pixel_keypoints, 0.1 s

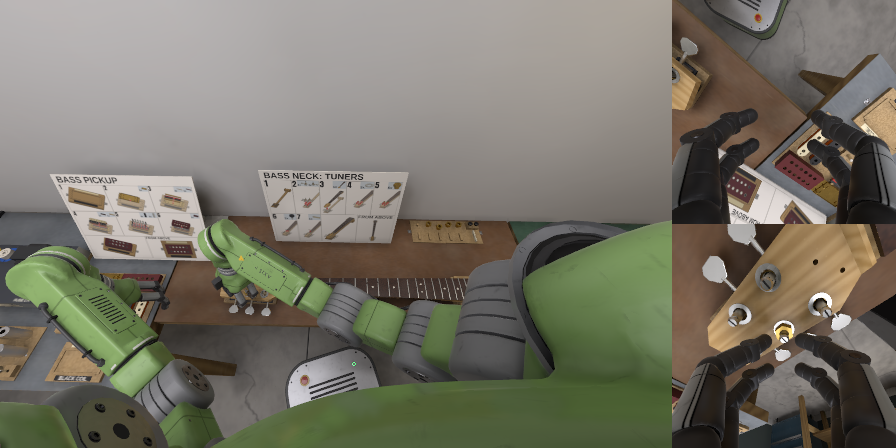R -280 203 709, -14 66 73, 76 55 -35, 23, tips 18 -20 147, 18 20 146, -18 19 146, -18 -19 146. L -492 222 631, 0 54 84, -78 53 -34, 55, tips 19 36 147, 18 -36 147, -18 -36 147, -18 35 147. Base. Head -16 57. Camera 786, 0 -54 -84

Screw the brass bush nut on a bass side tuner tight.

R395568502398601491415606504t500500500i500499500m500500499r500500500 L276605499298639502325613497i500500500m500500500r500500500 B500500500
